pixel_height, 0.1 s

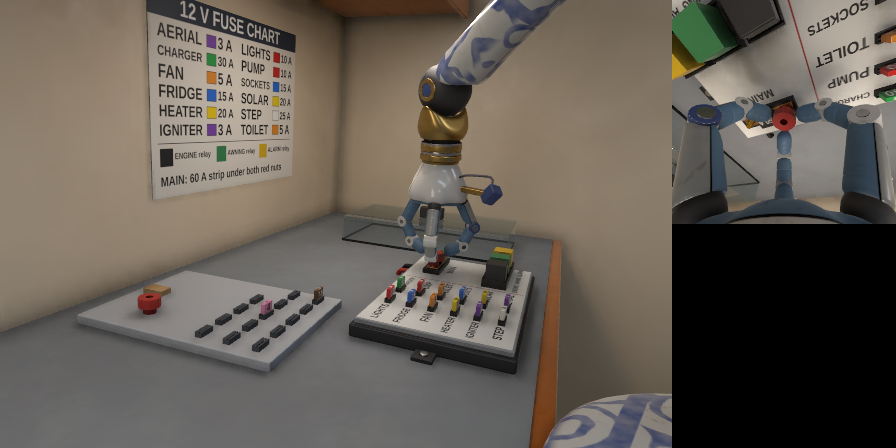R 163 205 748, 4 100 8, -98 6 -21, 32, tips 0 -24 132, 20 12 132, -20 12 133. Base. Camera 254, 1 21 98, 100 -5 0

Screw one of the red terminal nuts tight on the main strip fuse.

R433256048498444496499t500500500i500500500m500500500
